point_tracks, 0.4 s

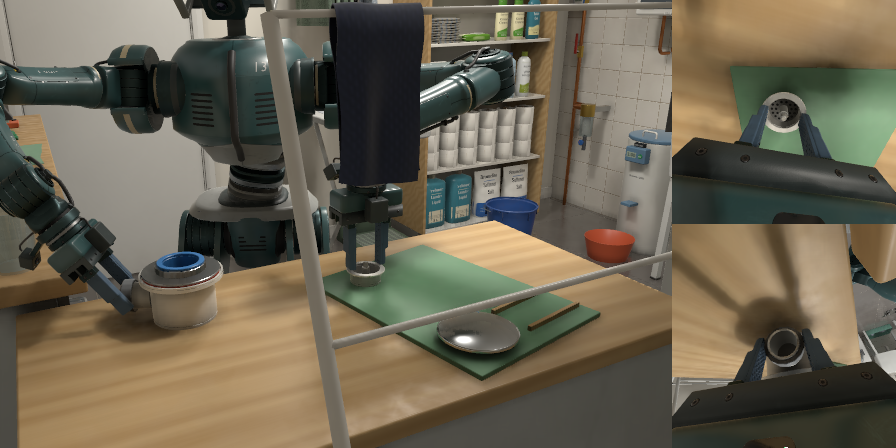R -314 110 948, 60 74 29, -6 -33 94, 50. L 49 58 1038, 1 94 33, 90 -15 41, 44. Base. Camera 444, -2 -94 -33
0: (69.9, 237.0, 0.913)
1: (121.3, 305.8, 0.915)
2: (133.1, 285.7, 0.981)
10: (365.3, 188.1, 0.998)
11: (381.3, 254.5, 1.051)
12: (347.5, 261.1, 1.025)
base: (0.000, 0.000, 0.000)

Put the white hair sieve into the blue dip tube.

0: (70.0, 237.0, 0.913)
1: (122.3, 304.3, 0.920)
2: (132.4, 287.1, 0.976)
10: (365.6, 187.9, 0.998)
11: (375.1, 255.6, 1.046)
12: (354.5, 259.6, 1.030)
